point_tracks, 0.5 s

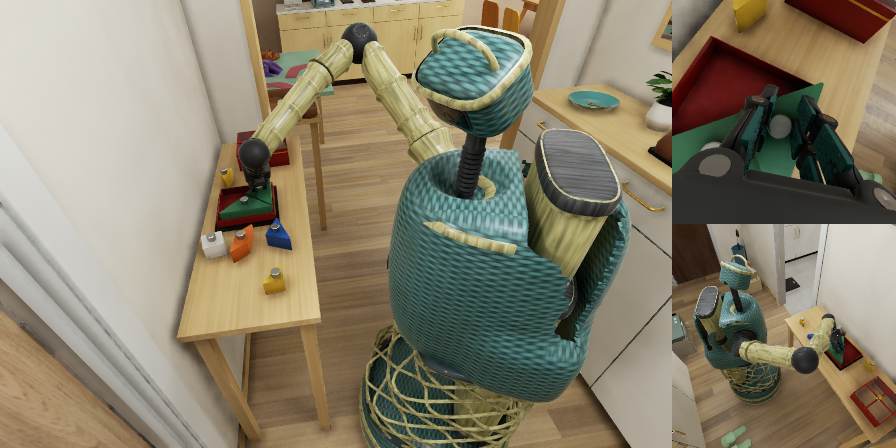R -269 -144 1227, -17 23 96, 94 -25 23, 26. Base. Camera 775, -5 -76 -65
0: (255.3, 168.3, 1.112)
1: (250.2, 182.8, 1.222)
2: (263.4, 179.8, 1.232)
base: (0.000, 0.000, 0.000)

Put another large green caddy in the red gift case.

0: (255.6, 170.9, 1.116)
1: (252.0, 184.9, 1.227)
2: (262.4, 182.5, 1.235)
